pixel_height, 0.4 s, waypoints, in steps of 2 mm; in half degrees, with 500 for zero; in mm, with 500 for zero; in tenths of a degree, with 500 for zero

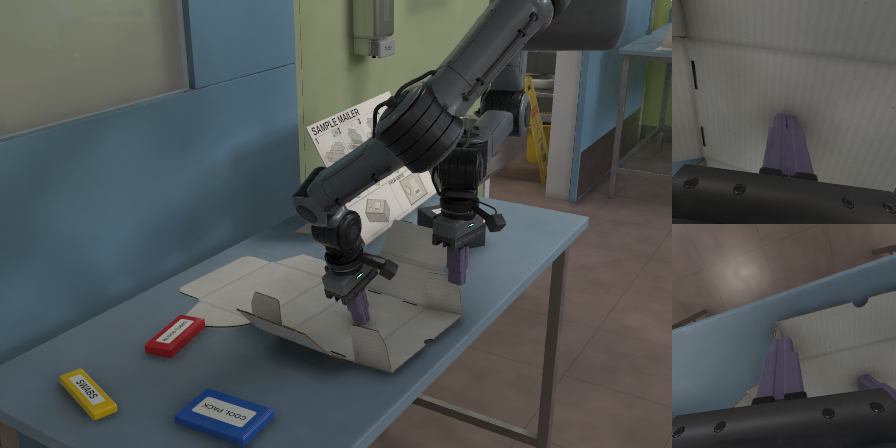R 210 633 1320, 1 100 -1, -67 0 -75, 0. L 32 707 1315, 20 95 24, -64 31 -71, 0. Base. Camera 1574, -1 37 93, 100 2 0

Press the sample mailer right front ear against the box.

R463274473501500500501 L359309439497499502540 B500500500
